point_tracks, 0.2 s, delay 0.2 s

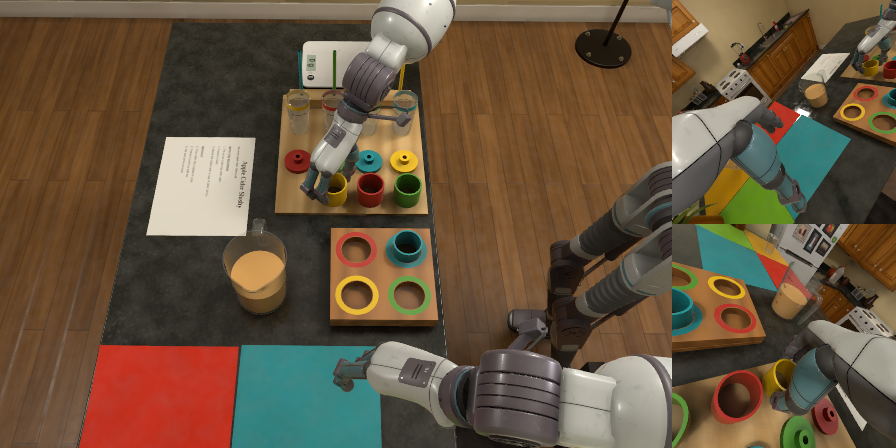R -5 -84 1329, -1 54 84, -71 59 -39, 53, tips 22 21 153, 30 95 155, 6 94 154. L 87 235 835, 0 53 84, 90 36 -23, 119, tips 21 14 152, 30 -130 154, 6 -130 154. Base. Camera 1125, 1 -54 -84
0: (333.4, 149.7, 1.228)
1: (344.5, 175.5, 1.343)
2: (321.0, 194.3, 1.315)
3: (0.022, 0.021, 0.153)
4: (0.030, 0.095, 0.155)
5: (0.006, 0.094, 0.154)
10: (407.3, 364.5, 0.733)
11: (446.2, 416.0, 0.819)
12: (352.5, 372.8, 0.850)
13: (0.021, 0.014, 0.152)
14: (0.030, -0.130, 0.154)
15: (0.006, -0.130, 0.154)
base: (0.000, 0.000, 0.000)

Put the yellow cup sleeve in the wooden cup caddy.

0: (338.8, 154.1, 1.170)
1: (346.7, 182.5, 1.283)
2: (327.3, 198.1, 1.260)
3: (0.022, 0.031, 0.152)
4: (0.030, 0.087, 0.154)
5: (0.006, 0.090, 0.153)
10: (407.5, 364.6, 0.733)
11: (446.3, 416.1, 0.818)
12: (352.6, 372.8, 0.850)
